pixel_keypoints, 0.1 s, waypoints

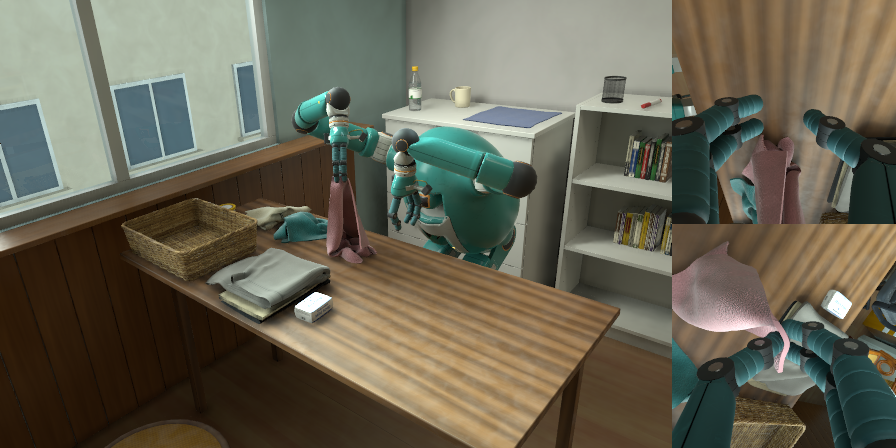R 14 -140 1624, 3 100 -3, -7 -3 -100, 0, tips 0 -7 146, 12 5 147, -12 5 148. L 191 -4 1525, 4 90 44, -70 34 -62, 34, tips 0 26 145, 12 -26 146, -12 -26 146. Base. Camera 1557, -6 -91 -40

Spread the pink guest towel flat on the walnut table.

R502369500504429503504428497t500519489i500486493m500483491 L557445496548508500565499498t500503501i500500501m500500501
